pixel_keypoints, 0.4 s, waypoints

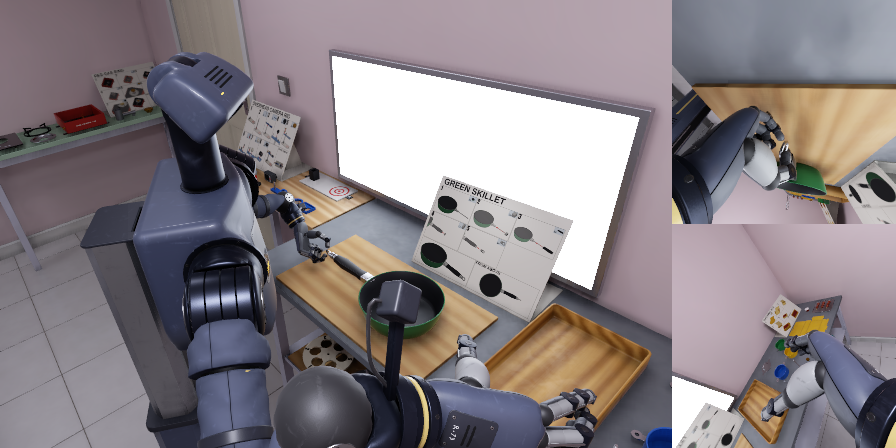R 182 146 462, 53 -12 84, 81 36 -46, 96, tips 15 -12 123, 21 106 124, 4 106 125, -13 107 122, -28 104 102. L -23 92 1537, 90 36 -26, 30 -93 -24, 9, tips 17 -30 106, 18 -64 108, 7 -44 74, -10 -40 66, -22 -39 60. Camera 949, -7 -85 -53

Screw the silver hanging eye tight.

R653807501629677500745767500 L465509484497535503490550494t500500500i500500500m500500500r500500500l501500499
